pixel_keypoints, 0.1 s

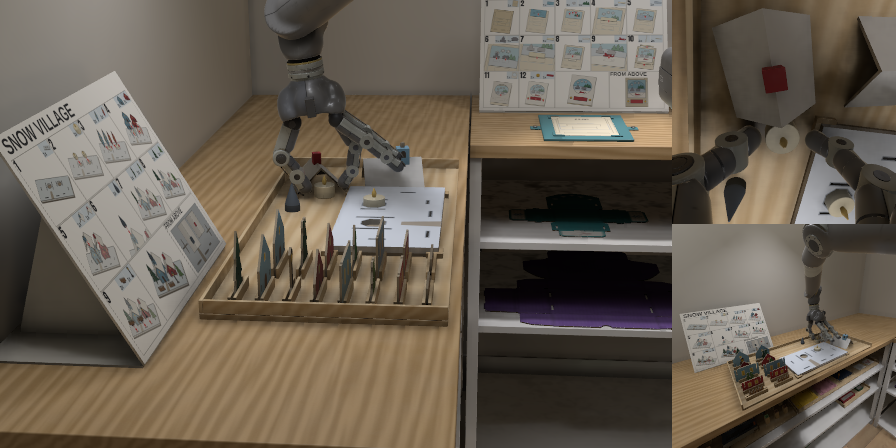R -20 -76 1843, 16 94 31, 99 -15 -4, 43, tips 0 -35 176, 30 125 156, 0 31 178, -30 125 156. Base. Camera 531, -2 -95 -31

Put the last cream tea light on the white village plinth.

R476328500471434500503428500t500505500i500500500m500495500r500500500 B500500500
